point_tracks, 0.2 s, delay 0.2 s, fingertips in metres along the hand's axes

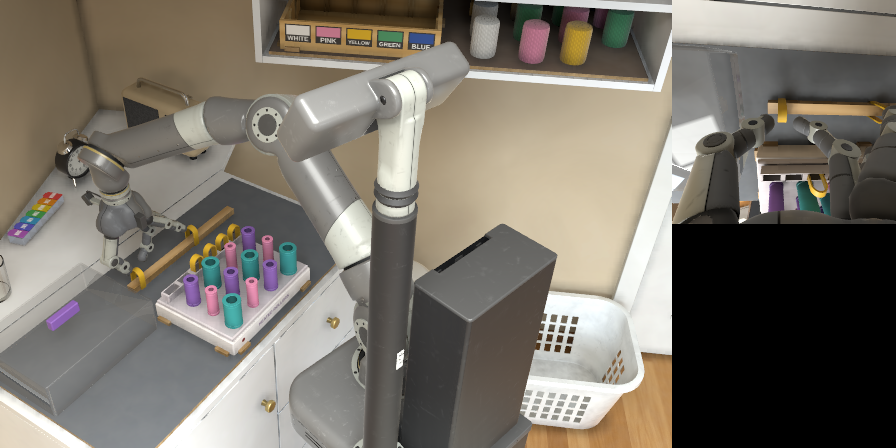R -440 77 1659, 2 75 66, 54 -56 63, 25, tips 0 -25 175, 30 124 157, 0 23 178, -30 125 157. Base. Camera 1986, 1 -78 -62
0: (121.7, 216.7, 1.580)
1: (125.9, 264.6, 1.645)
2: (140.4, 252.5, 1.673)
3 thumb: (0.000, -0.025, 0.175)
4 index: (0.030, 0.124, 0.157)
5 middle: (0.000, 0.023, 0.178)
6 ring: (-0.030, 0.125, 0.157)
base: (0.000, 0.000, 0.000)

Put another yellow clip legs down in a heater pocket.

0: (122.8, 218.3, 1.582)
1: (126.6, 265.9, 1.647)
2: (141.2, 253.7, 1.675)
4 index: (0.030, 0.123, 0.158)
6 ring: (-0.030, 0.124, 0.158)
